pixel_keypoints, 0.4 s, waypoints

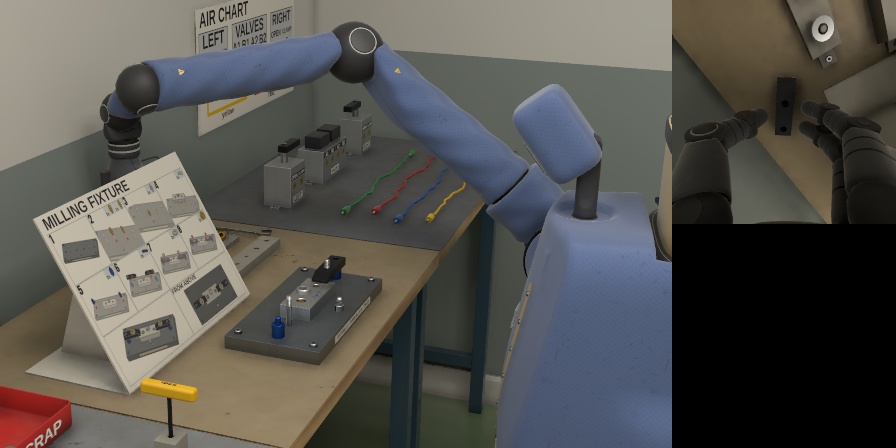R -402 37 2009, 0 95 32, 59 26 -77, 42, tips 0 -33 176, 15 31 178, -15 32 178. Base. Camera 766, 2 -94 -33

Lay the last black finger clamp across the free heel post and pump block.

R289451500287532499299544501i500499500m500500500 B500500500
